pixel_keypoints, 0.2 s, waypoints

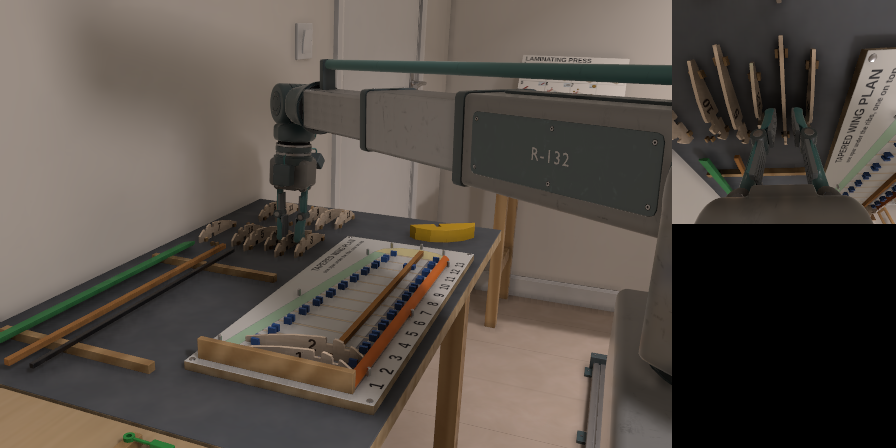R -81 14 1213, -5 97 23, 92 13 -36, 20. Camera 397, 2 -96 -29

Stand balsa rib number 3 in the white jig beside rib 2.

R457412500450509497459512503
